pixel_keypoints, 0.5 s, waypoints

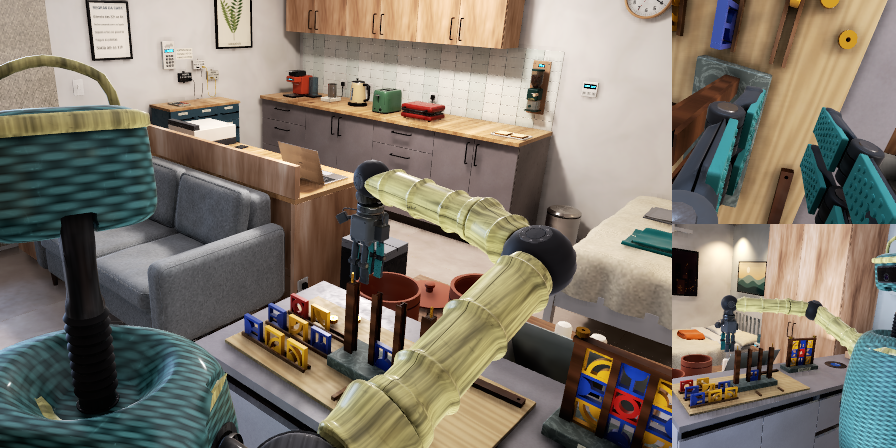R 74 113 1391, -4 94 35, 68 -23 69, 40. Base. Camera 821, 4 -93 -36

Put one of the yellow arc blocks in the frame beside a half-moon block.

R485541577476610577492598574 B500500500
